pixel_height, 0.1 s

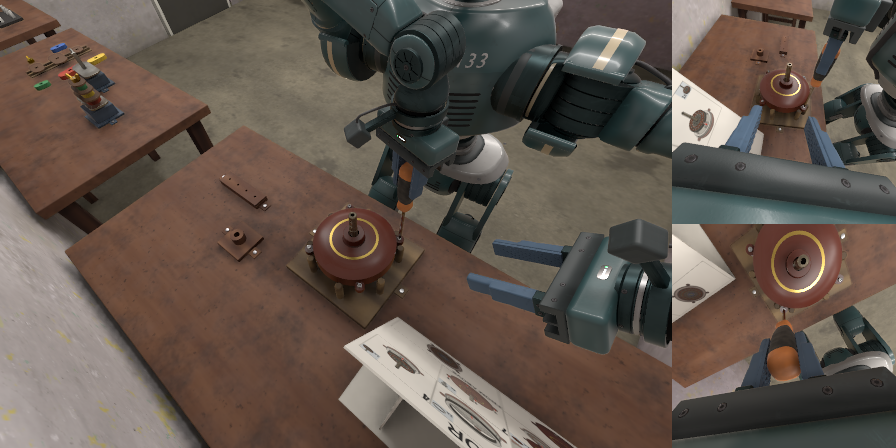R 85 381 336, 1 100 0, -55 1 83, 29. L 162 351 171, -64 54 55, 68 7 73, 54. Base. Camera 623, -7 82 57, 100 8 0

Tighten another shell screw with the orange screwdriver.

R406184238500527500472 L492265272 B500500500
